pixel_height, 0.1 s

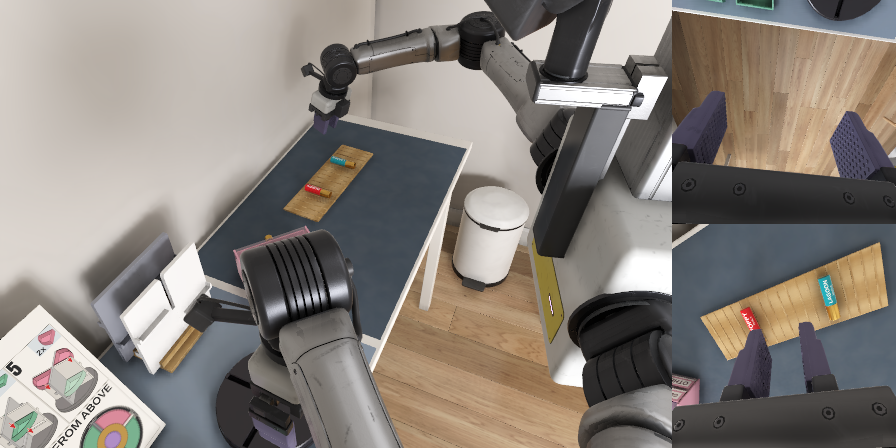R -37 656 1073, -20 97 17, 64 0 77, 28. L -40 470 248, -2 100 0, 47 0 88, 94. Base. Camera 834, -1 68 73, 100 1 0

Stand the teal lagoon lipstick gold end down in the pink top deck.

R329120158494493492500 L304389364
